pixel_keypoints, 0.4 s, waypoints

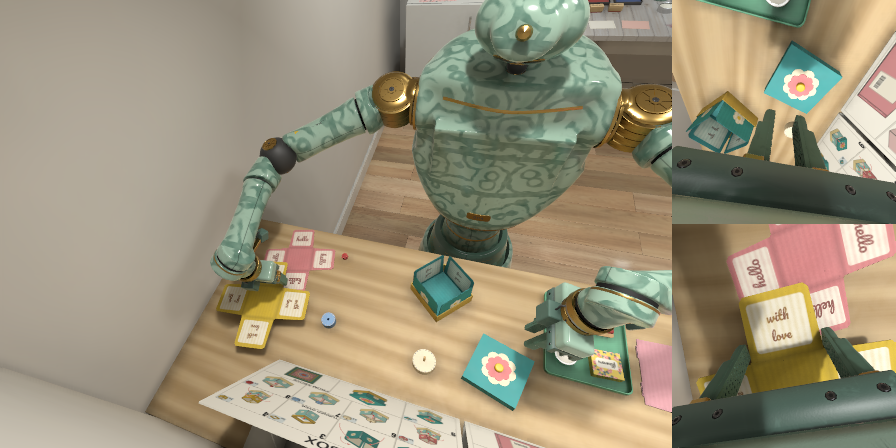R -183 148 943, 17 36 92, 98 6 -21, 84. L 368 209 662, -15 53 84, -33 77 -54, 22. Base. Camera 859, -14 -60 -78

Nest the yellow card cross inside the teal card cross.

R466540446461557452497561453 L740635500 B500500500
